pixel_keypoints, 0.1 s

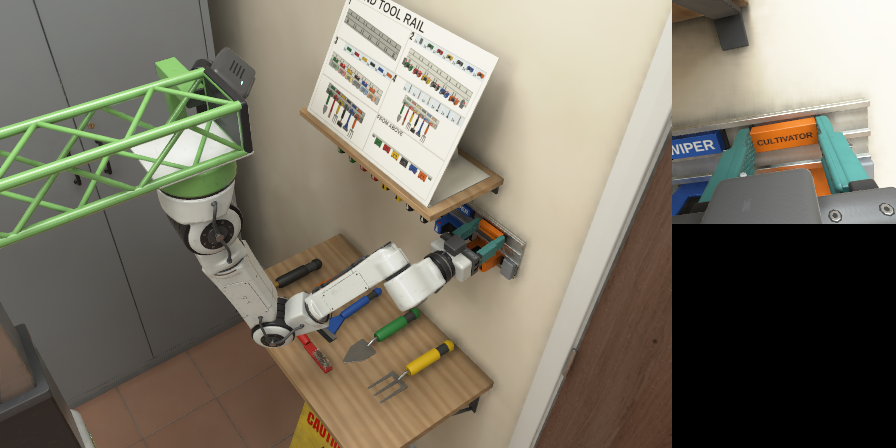R 322 21 1331, 79 -49 37, 61 53 -59, 59. Base. Camera 1375, 0 -74 -68

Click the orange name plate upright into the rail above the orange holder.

R609553497638502498661528502 B500500500
